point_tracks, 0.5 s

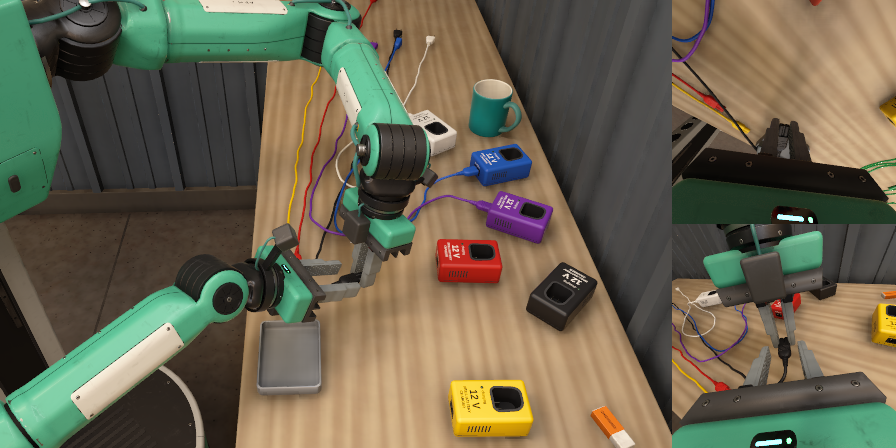R 7 78 939, 77 0 64, 52 58 -63, 40. L 40 72 960, -17 79 59, 53 58 -63, 15. Camera 795, 0 -74 -68
0: (270.4, 282.8, 0.862)
1: (329.3, 264.7, 0.958)
2: (351.4, 291.2, 0.920)
10: (379.2, 206.3, 0.890)
11: (368.7, 279.9, 0.949)
12: (355.7, 265.1, 0.971)

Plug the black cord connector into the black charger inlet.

0: (275.4, 285.7, 0.871)
1: (333.3, 266.8, 0.966)
2: (355.5, 293.3, 0.928)
10: (379.2, 206.4, 0.890)
11: (365.8, 276.8, 0.954)
12: (358.3, 268.3, 0.966)
